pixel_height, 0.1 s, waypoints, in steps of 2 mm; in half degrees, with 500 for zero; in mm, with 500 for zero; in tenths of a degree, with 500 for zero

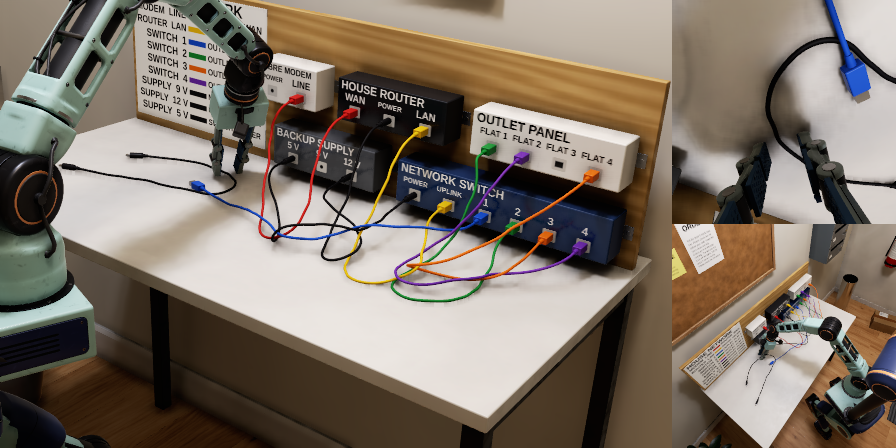R -185 665 1763, -17 90 40, -92 0 -40, 32. Base. Camera 1492, 2 41 91, 100 -4 0

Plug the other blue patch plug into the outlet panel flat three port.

R226158418500500499500 B500501500
